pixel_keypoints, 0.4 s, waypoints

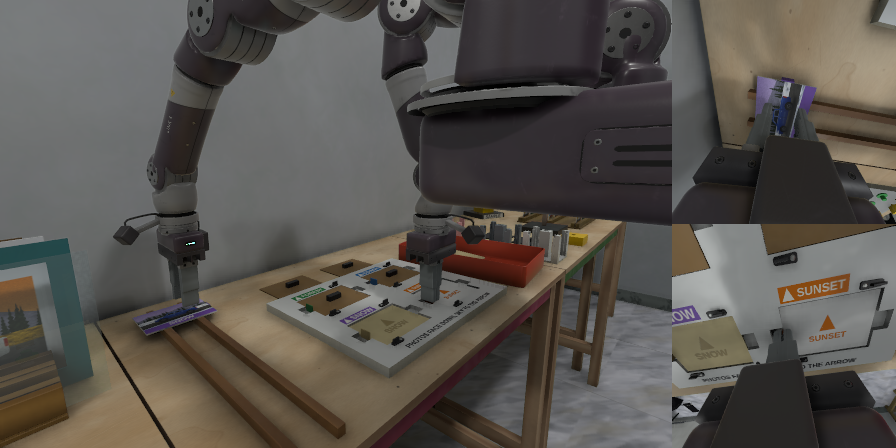R 179 132 673, 3 98 21, 72 -16 67, 1. L -276 130 650, 0 97 23, 69 16 -71, 34. Base. Camera 300, -3 -98 -20

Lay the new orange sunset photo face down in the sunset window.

R594510502590603504594600499 L340510511355610505343599505 B500500500
